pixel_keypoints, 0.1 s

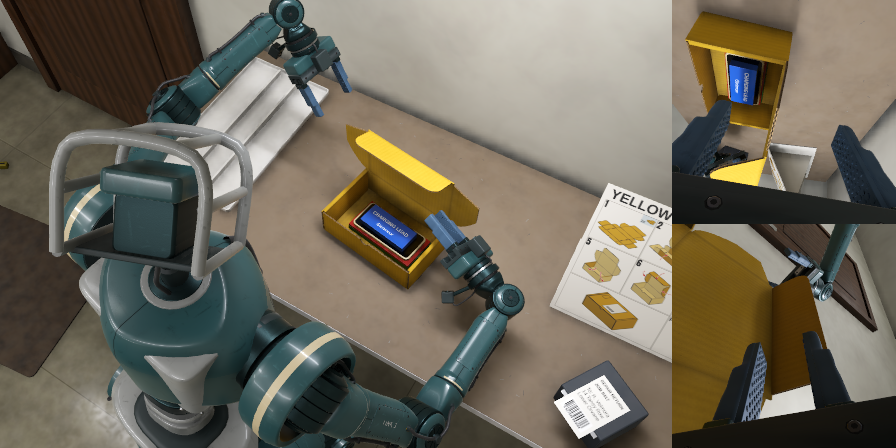R 201 -9 1400, -59 -77 24, -58 19 -79, 30. L -8 -268 1504, 43 75 50, 67 -64 38, 80. Base. Camera 1366, -4 -54 -84

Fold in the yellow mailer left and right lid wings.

R649551480611487493595498490 L470240500 B500500500
